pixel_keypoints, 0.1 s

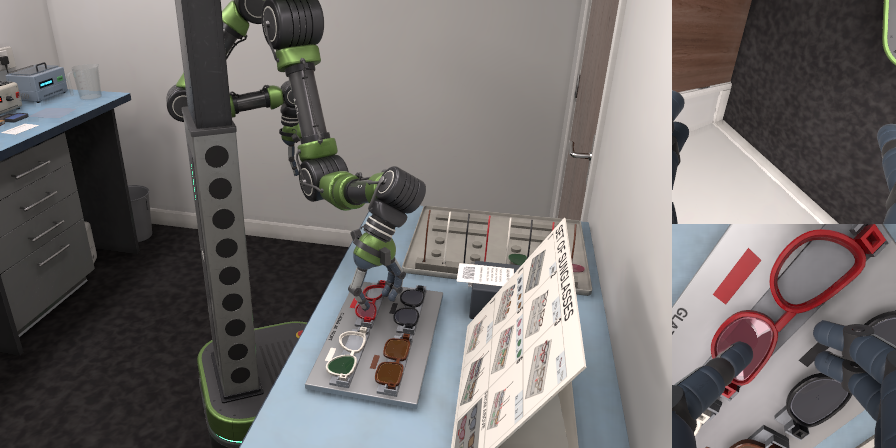R 86 152 1282, 9 87 48, 84 -32 43, 42, tips 0 -31 147, 12 28 147, -12 28 146. L -76 -216 2092, 55 75 37, -83 52 18, 126, tips 0 75 145, 12 -74 147, -12 -74 147. Base. Camera 1652, -2 -90 -44

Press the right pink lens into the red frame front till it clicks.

R537529496527612496553594498t500499500i500499500m500499500 L456361500459420500495386500 B500500500
